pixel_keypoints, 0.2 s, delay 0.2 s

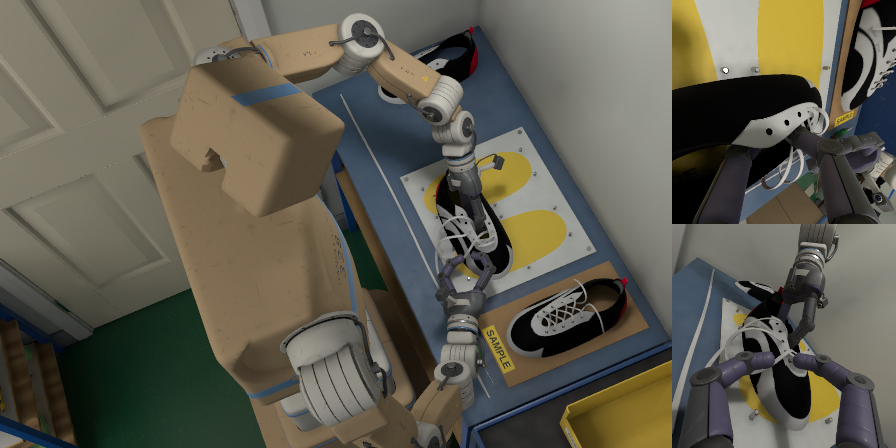R 273 61 1694, 14 -87 46, 76 -21 -62, 18, tips 0 -18 130, 0 17 131. L 299 3 1741, 29 83 48, 26 41 -87, 0, tips 0 5 147, 0 -6 148. Base. Camera 1660, -12 -41 -90

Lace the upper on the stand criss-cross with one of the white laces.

R623628492622552494640550496t500500500i500500500 L627428500t500487494i500519491 B500500500
